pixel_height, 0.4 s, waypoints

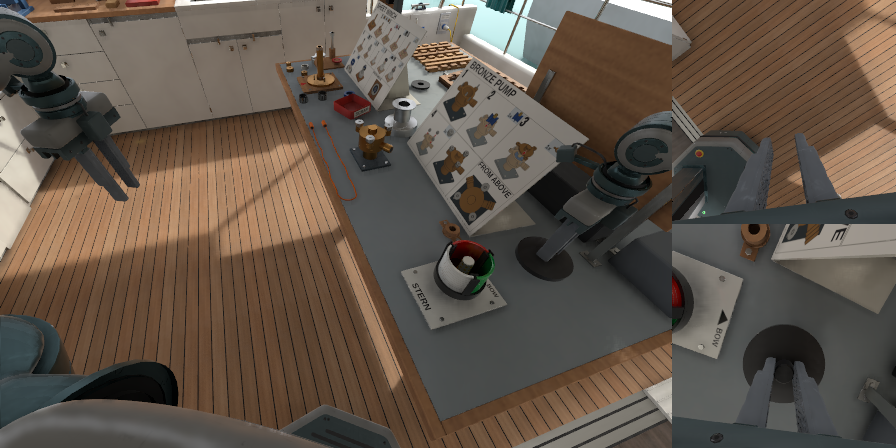R 443 489 343, 0 100 0, 87 0 50, 22. L -423 390 427, 1 100 0, 14 0 99, 29. Base. Camera 579, 0 76 65, 100 0 0

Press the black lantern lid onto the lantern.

R536230174499500500478 L124187188500500500500 B500500500
